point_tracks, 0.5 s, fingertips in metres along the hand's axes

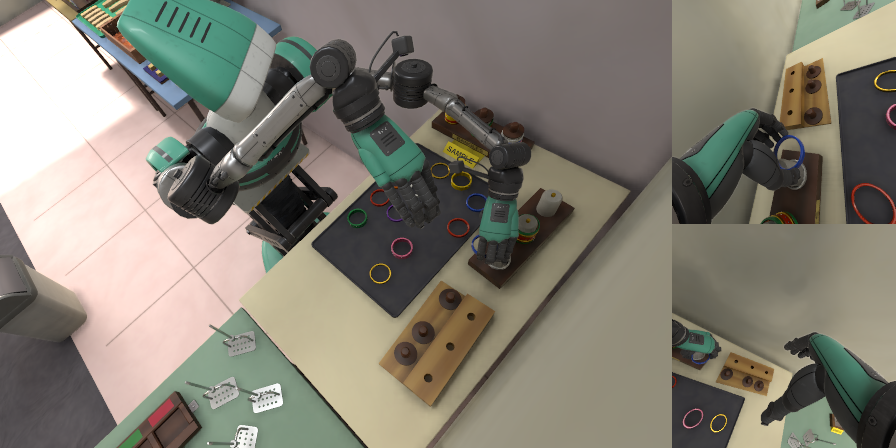R 111 -55 612, 20 49 85, 60 62 -50, 96, tips 15 -12 123, 21 106 124, 4 106 125, -13 107 122, -28 104 102. L 348 46 904, 18 50 85, 24 -86 45, 53, tips 15 -12 124, 21 -80 126, 4 -81 125, -13 -75 122, -28 -90 109. Base. Camera 985, -20 -49 -85
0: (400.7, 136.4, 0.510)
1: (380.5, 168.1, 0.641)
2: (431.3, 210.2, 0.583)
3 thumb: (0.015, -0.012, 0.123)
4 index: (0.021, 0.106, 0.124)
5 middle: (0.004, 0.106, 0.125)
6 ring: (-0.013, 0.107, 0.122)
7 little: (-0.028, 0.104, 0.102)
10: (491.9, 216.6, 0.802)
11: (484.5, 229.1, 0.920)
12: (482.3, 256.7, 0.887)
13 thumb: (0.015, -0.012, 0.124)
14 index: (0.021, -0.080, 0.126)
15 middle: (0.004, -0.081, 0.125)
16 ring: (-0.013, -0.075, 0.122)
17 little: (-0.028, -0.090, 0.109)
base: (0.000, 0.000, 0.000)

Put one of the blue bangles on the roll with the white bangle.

0: (400.7, 136.6, 0.510)
1: (380.4, 168.2, 0.641)
2: (431.3, 210.3, 0.583)
10: (513.3, 214.4, 0.795)
11: (502.1, 229.9, 0.910)
12: (503.5, 252.3, 0.883)
13 thumb: (0.015, -0.016, 0.124)
14 index: (0.021, -0.078, 0.125)
15 middle: (0.004, -0.079, 0.125)
16 ring: (-0.013, -0.076, 0.122)
17 little: (-0.028, -0.091, 0.109)
